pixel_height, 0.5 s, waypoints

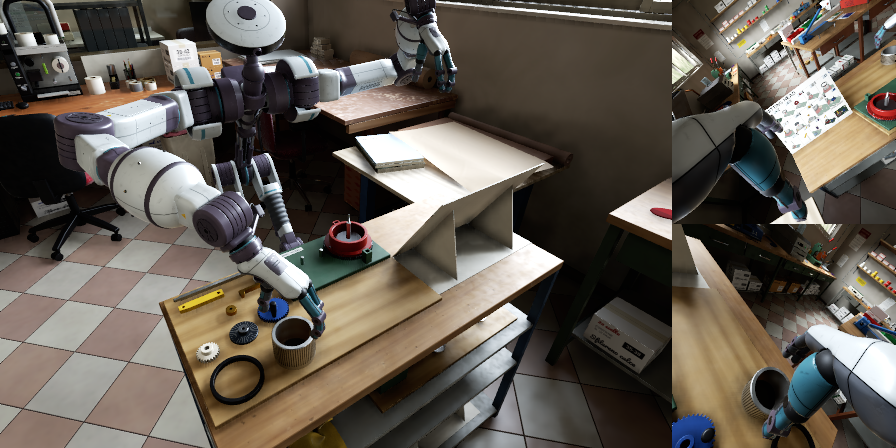R -96 615 565, 0 100 -1, 90 0 -44, 112, tips 21 -9 153, 33 124 154, 9 124 155. L 306 322 1308, 0 100 0, -49 0 87, 119, tips 21 14 152, 30 -130 154, 6 -130 154. Base. Camera 746, 0 56 83, 100 0 0

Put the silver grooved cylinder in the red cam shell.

R293334075500500499499t500501501i500501500m500500500 L428081423 B500500500
